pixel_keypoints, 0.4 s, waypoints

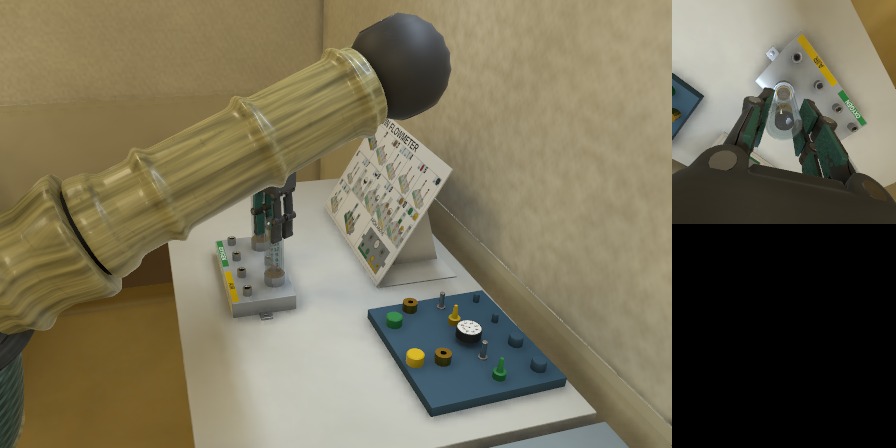R -125 6 1260, -3 89 46, -73 -33 60, 36. Base. Camera 743, 3 -89 -45

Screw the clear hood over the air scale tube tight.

R436420500441511497433495502 B500500500
